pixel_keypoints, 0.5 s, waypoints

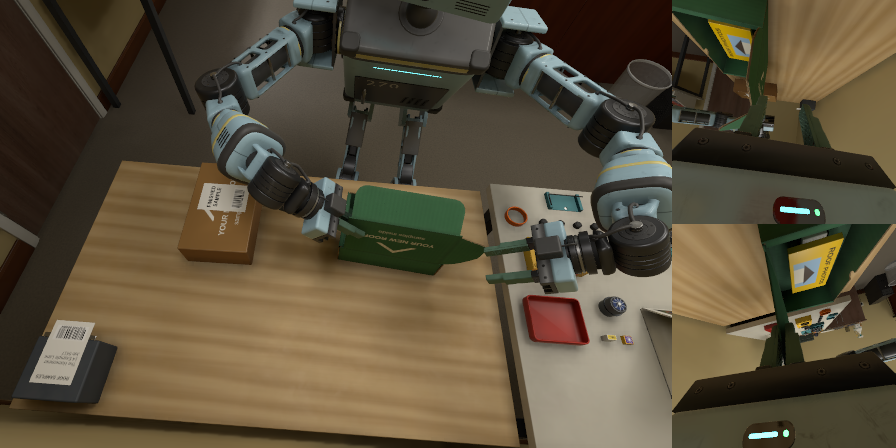R 46 12 714, 73 40 55, 13 -88 45, 6. L 289 75 639, -80 20 57, -16 84 -52, 45. Base. Camera 805, 5 -47 -88

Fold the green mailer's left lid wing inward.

R477470500520513502522500498 L712563570643596573642549563
